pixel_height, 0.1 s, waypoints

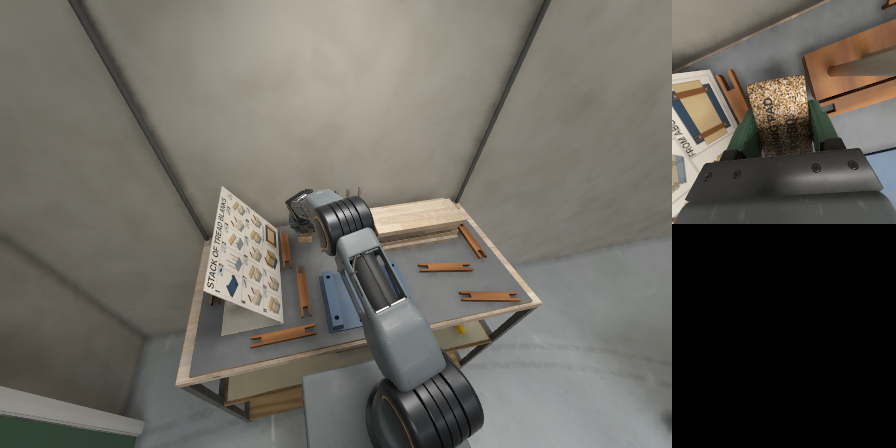R -116 695 664, -2 92 38, 100 0 4, 55. Base. Head -12 46. Camera 817, 0 72 70, 100 0 0

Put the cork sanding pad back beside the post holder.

R302230066500499501490 B500500500
